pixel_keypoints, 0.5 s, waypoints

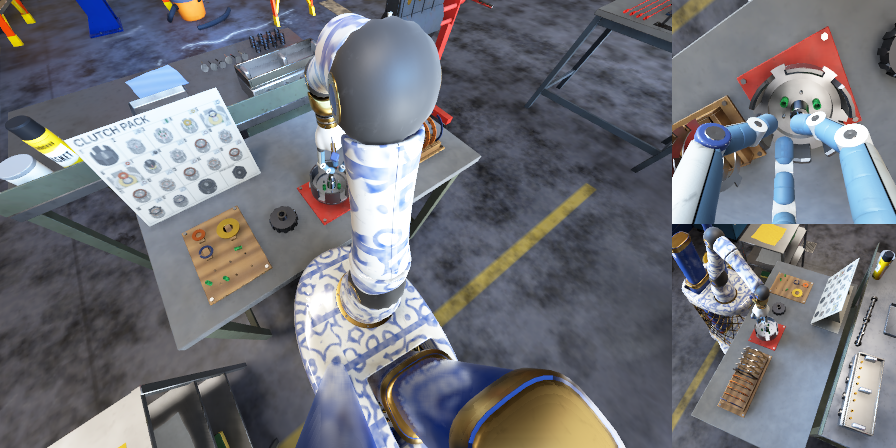R 1 -173 674, 11 52 85, -91 -29 30, 15, tips 0 -15 147, 13 8 146, -13 8 147. Base. Camera 689, 0 -47 -88

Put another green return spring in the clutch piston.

R456400433474448449460447443t500500500i500500500m500500500 B500500500
